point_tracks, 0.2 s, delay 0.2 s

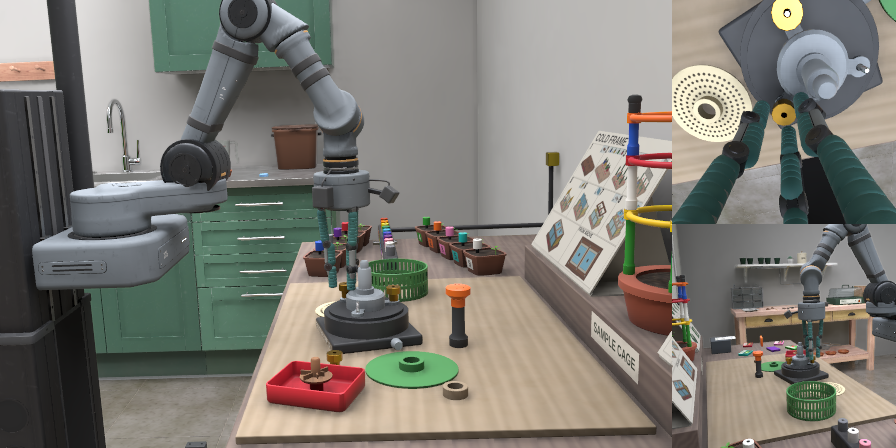R 17 102 1289, 4 98 18, 44 14 -88, 30. Base. Camera 439, -4 -98 -18
0: (341.8, 214.4, 1.268)
1: (338.2, 275.9, 1.312)
2: (350.6, 281.8, 1.267)
base: (0.000, 0.000, 0.000)

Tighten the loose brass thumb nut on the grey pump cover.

0: (342.0, 214.3, 1.268)
1: (331.2, 278.4, 1.295)
2: (357.8, 279.1, 1.284)
